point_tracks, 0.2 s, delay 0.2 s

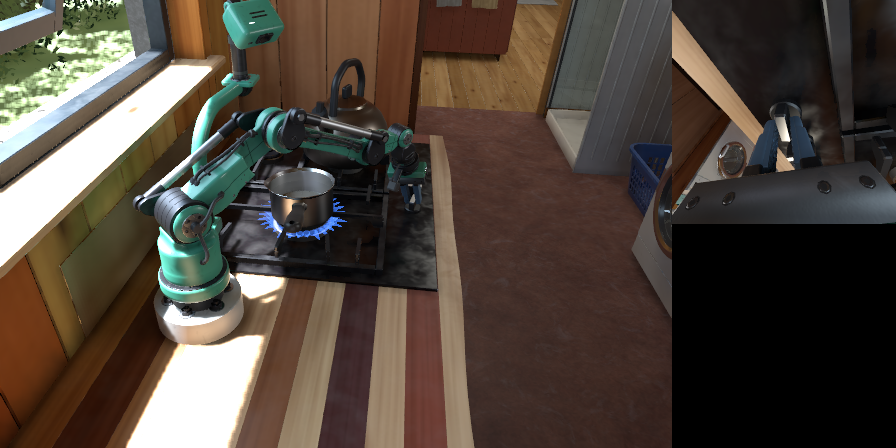R 171 -59 1147, 25 65 72, -93 -5 37, 14. Camera 1529, 1 -83 -56
0: (403.4, 156.5, 1.061)
1: (419.3, 196.8, 1.140)
2: (404.4, 196.4, 1.153)

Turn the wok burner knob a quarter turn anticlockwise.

0: (403.3, 156.6, 1.061)
1: (418.5, 195.9, 1.142)
2: (405.5, 197.7, 1.149)
